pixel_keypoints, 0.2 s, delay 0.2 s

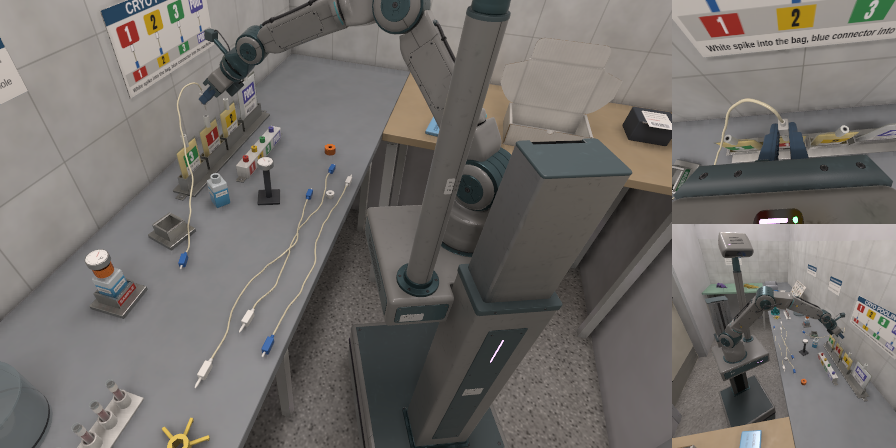R -346 -339 1075, -70 34 63, 31 -65 70, 13. Base. Camera 711, 3 -73 -69

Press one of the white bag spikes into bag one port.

R394277507368318511373313502 B500500500
